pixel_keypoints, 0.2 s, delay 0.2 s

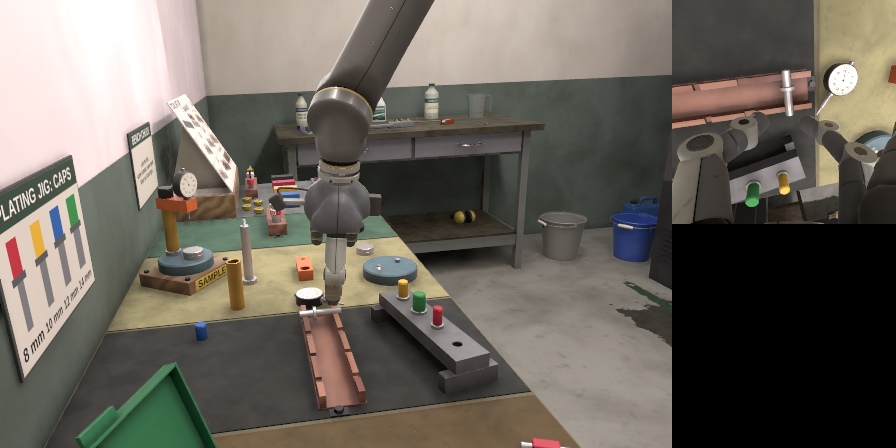R -5 92 847, -5 91 42, 0 -42 91, 36, tips 0 -31 176, 30 125 157, 0 29 178, -30 125 157. Camera 425, -4 -95 -30

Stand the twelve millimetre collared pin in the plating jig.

R465504514480615517475584519t500499500i500500500m500500500r500500500
